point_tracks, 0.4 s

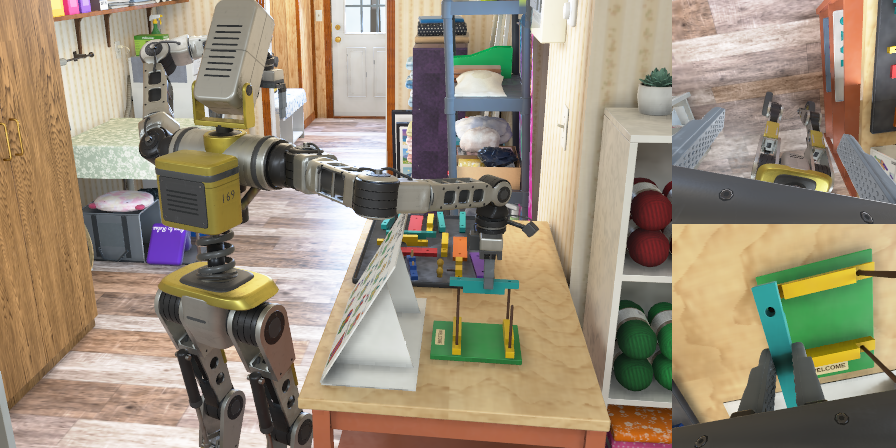R 337 126 1612, 2 94 33, -17 33 -93, 17. L -202 -320 2084, 3 94 34, 86 15 -49, 110. Base. Camera 797, -3 -94 -34
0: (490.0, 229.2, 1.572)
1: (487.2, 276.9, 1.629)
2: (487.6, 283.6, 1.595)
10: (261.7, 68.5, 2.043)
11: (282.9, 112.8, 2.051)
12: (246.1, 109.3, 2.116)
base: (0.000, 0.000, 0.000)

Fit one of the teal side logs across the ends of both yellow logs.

0: (488.5, 256.7, 1.593)
1: (486.1, 304.4, 1.642)
2: (486.3, 308.3, 1.624)
10: (261.7, 68.5, 2.043)
11: (282.9, 112.8, 2.052)
12: (246.2, 109.3, 2.116)
